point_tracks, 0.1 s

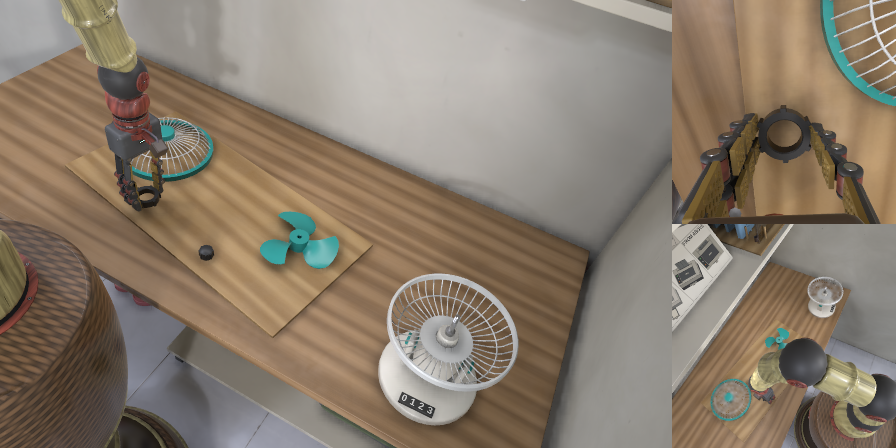R -405 -69 1116, -13 68 72, 62 -51 59, 51. Camera 866, 12 -68 -72
0: (135.8, 145.8, 1.030)
1: (129.7, 198.6, 1.095)
2: (158.0, 182.7, 1.137)

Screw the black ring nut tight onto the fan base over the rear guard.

0: (151.6, 145.0, 0.997)
1: (146.2, 198.5, 1.065)
2: (171.0, 184.3, 1.102)
